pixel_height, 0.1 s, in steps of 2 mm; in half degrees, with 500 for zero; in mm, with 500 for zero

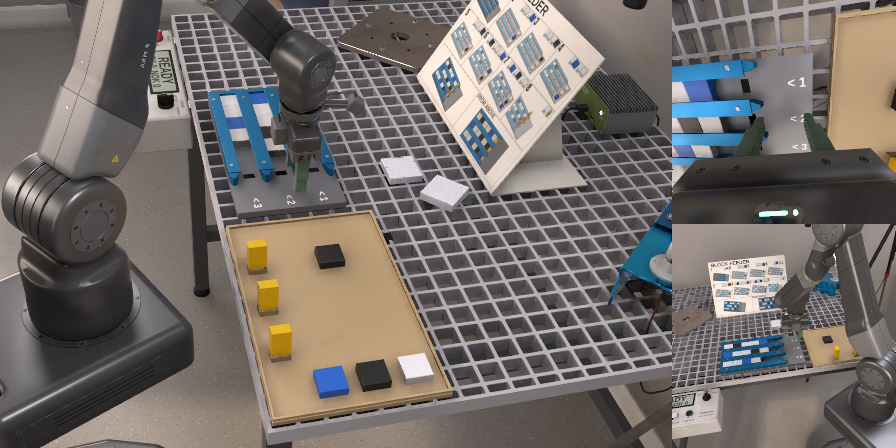R -13 851 1172, -3 99 12, 24 12 -96, 52. Camera 1771, 4 63 77, 100 -6 0

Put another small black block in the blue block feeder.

R306192459495500498500
